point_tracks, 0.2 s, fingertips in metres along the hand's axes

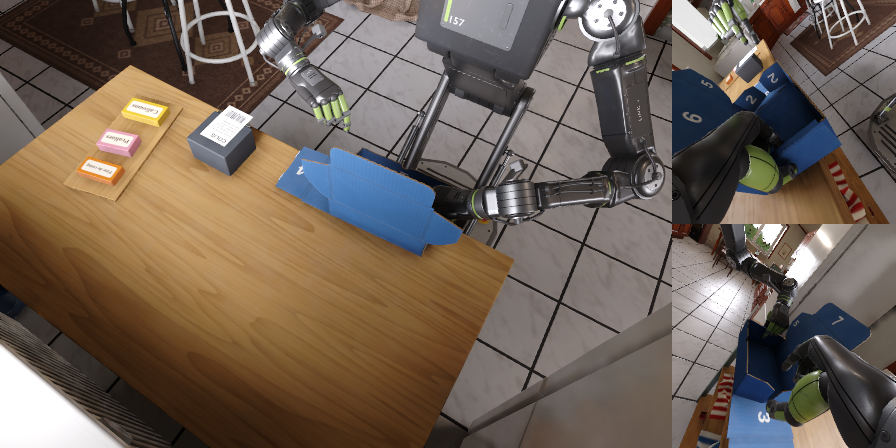R 1 -227 1039, 28 73 63, 63 36 -69, 30, tips 15 16 124, 15 78 126, 7 43 74, -10 40 66, -22 39 59. L 224 -13 1028, -11 49 87, 85 49 -17, 1, tips 17 -33 124, 17 -53 123, 6 -45 59, -10 -43 56, -22 -42 51. Base. Camera 918, 0 -52 -85
0: (319.9, 73.3, 0.964)
1: (328.8, 120.5, 1.056)
2: (342.7, 125.0, 1.022)
3 thumb: (0.015, 0.016, 0.124)
4 index: (0.015, 0.078, 0.126)
5 middle: (0.007, 0.043, 0.074)
6 ring: (-0.010, 0.040, 0.066)
7 little: (-0.022, 0.039, 0.059)
10: (453.0, 187.4, 0.924)
11: (439.4, 219.4, 1.026)
12: (431.0, 214.8, 1.030)
13 thumb: (0.017, -0.033, 0.124)
14 index: (0.017, -0.053, 0.123)
15 middle: (0.006, -0.045, 0.059)
16 ring: (-0.010, -0.043, 0.056)
17 little: (-0.022, -0.042, 0.051)
base: (0.000, 0.000, 0.000)

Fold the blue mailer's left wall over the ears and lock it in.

0: (319.8, 73.8, 0.963)
1: (328.7, 120.9, 1.056)
2: (342.7, 125.5, 1.021)
7 little: (-0.021, 0.039, 0.060)
10: (451.7, 193.1, 0.940)
11: (439.0, 223.2, 1.043)
12: (431.0, 218.8, 1.047)
13 thumb: (0.016, -0.044, 0.121)
14 index: (0.017, -0.050, 0.122)
15 middle: (0.006, -0.045, 0.063)
16 ring: (-0.011, -0.043, 0.057)
